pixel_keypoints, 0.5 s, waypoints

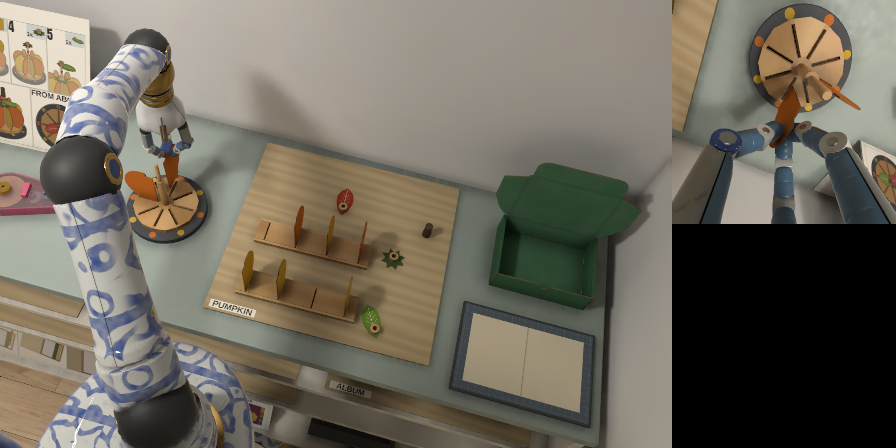R -326 -145 1262, -8 53 84, -96 -26 7, 0, tips 0 -9 146, 5 3 146, -6 3 146. Base. Camera 1145, 7 -53 -85

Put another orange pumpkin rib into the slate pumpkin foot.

R322323502338392499323386500t500516491i480487484m519489485 B500500500
